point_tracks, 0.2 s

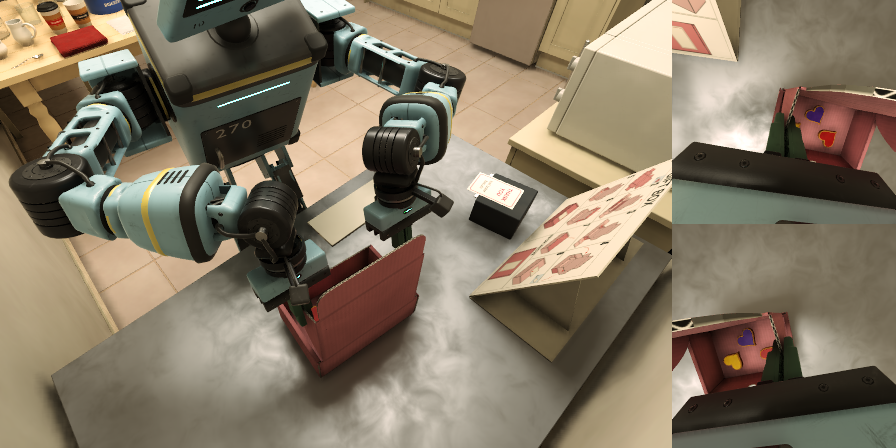R -53 151 631, 17 78 60, -82 45 -36, 3. L 124 51 703, 19 78 59, -81 46 -35, 3. Base. Camera 1555, -3 -64 -77
0: (284.8, 261.8, 0.559)
1: (308.8, 310.9, 0.635)
2: (297.2, 318.2, 0.627)
10: (396.2, 197.1, 0.632)
11: (397.8, 254.0, 0.699)
12: (407.0, 248.0, 0.707)
base: (0.000, 0.000, 0.000)

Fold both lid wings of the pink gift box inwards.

0: (282.9, 251.9, 0.585)
1: (308.3, 306.9, 0.647)
2: (295.7, 312.7, 0.641)
10: (381.6, 196.0, 0.651)
11: (392.0, 253.8, 0.708)
12: (400.0, 246.8, 0.718)
